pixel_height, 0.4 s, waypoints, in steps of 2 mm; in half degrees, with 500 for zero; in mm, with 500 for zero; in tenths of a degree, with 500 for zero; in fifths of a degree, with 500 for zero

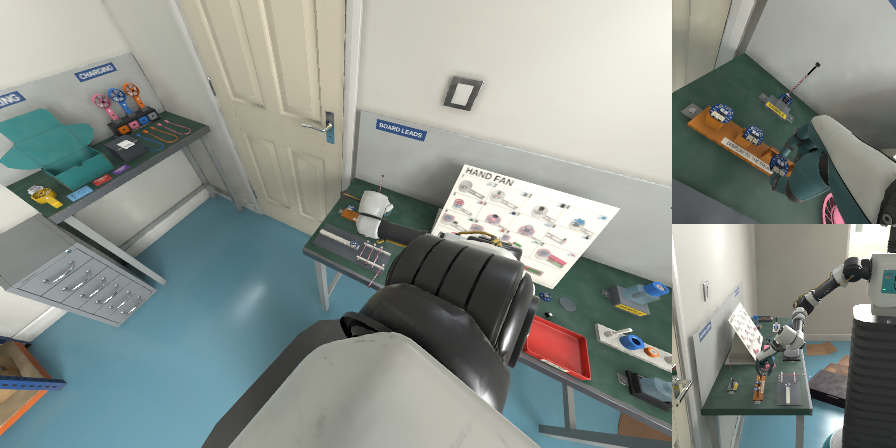R 144 674 548, 1 100 1, 47 -1 88, 14, tips 15 27 124, 15 68 125, 6 43 71, -10 40 63, -21 39 57. Base. Head -48 52. Camera 1540, 0 79 61, 100 0 0

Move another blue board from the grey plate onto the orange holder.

R375215428500500500497t500502500i500498500m500500500r500500500l500500500 B500500500
